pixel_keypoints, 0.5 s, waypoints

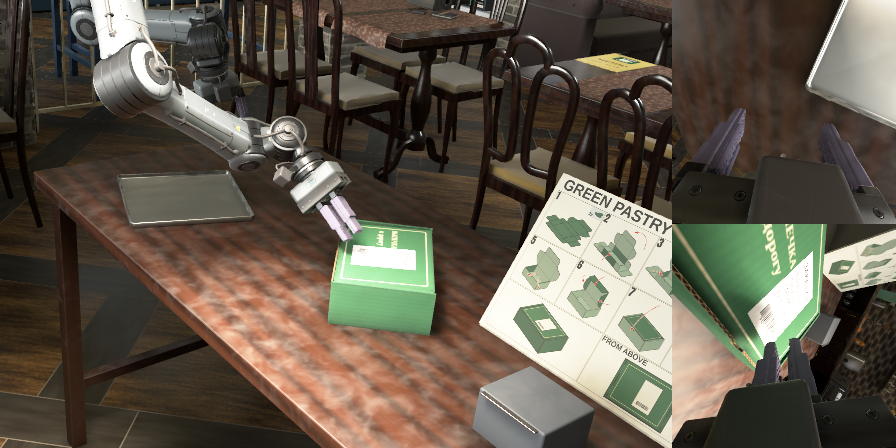R 25 12 1482, 55 81 -22, 73 -59 -33, 13. L -256 -230 1951, 16 83 53, -87 37 -32, 80. Base. Camera 1545, 9 -90 -43

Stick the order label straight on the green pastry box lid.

R515412485520513491535508495 L379282500371363500410342500 B500499500
